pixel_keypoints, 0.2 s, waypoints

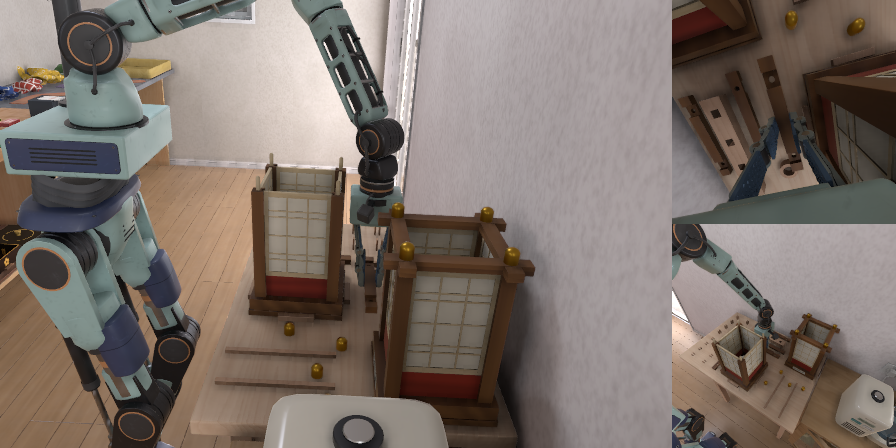R 69 102 1068, -4 91 41, -100 -5 1, 21. Base. Camera 601, 4 -91 -41

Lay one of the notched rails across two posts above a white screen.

R540448475543534477528533476 B500500500
